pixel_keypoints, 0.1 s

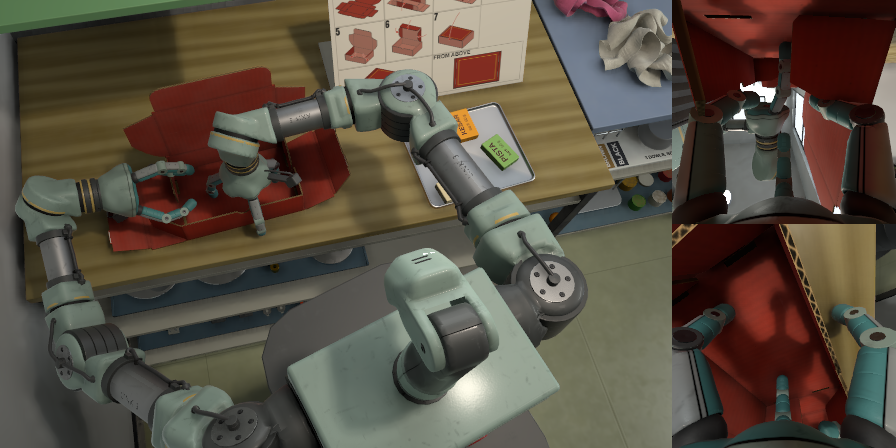R -166 -46 1217, -2 41 91, -65 69 -33, 123, tips 0 -67 147, 57 33 147, -67 36 145. L -279 -77 1146, 91 -17 39, -42 -52 75, 63, tips 0 41 147, 35 -19 147, -33 -19 146. Base. Camera 1116, 4 -40 -91

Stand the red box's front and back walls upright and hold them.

R408420506439436502394500506t500506501i492496501m514494504 L290454518350421518361455513t500509501i507507499m499500501
